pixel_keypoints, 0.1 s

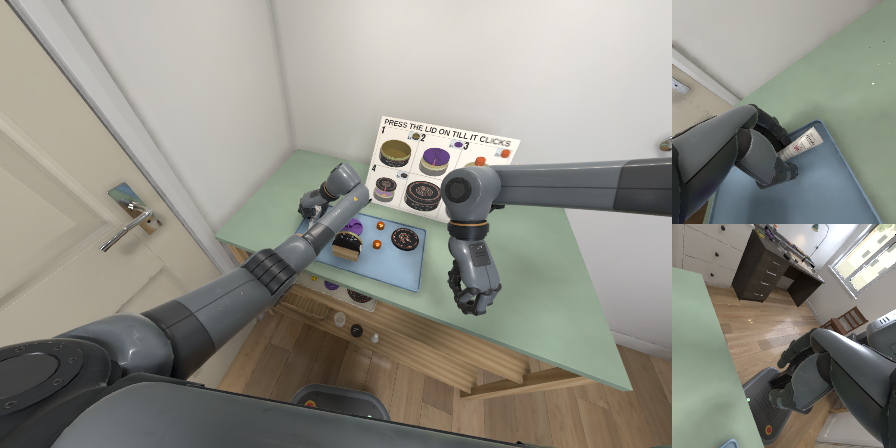R 262 141 470, -5 67 74, 22 73 -65, 34, tips 16 21 124, 26 72 125, 6 72 125, -13 40 66. L -74 -33 799, 1 64 77, 98 14 -13, 27, tips 17 -24 124, 25 -68 125, 6 -68 124, -13 -41 61. Base. Camera 1401, 0 -66 -75

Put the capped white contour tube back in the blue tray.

R655551501t500500500i500500500m500500500r500500500 L475447501486486500471483501t500502500i500498500m500498500r500501505 B500500500
